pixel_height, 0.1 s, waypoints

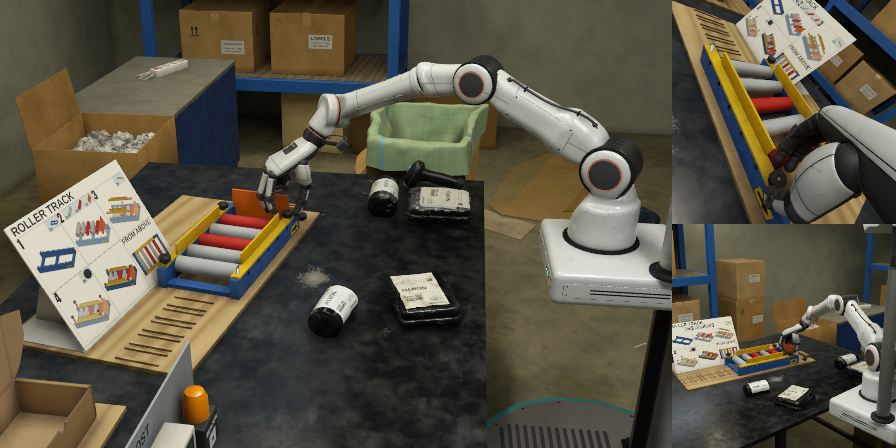R -133 884 1998, -3 100 0, -95 -3 -32, 35, tips 27 40 177, 34 95 178, 9 96 178, -14 57 93, -31 55 85. Base. Camera 977, 0 42 91, 100 0 0

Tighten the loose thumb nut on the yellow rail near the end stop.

R286209092500485498499t494499500i500499500m500499500r500500499l500500500
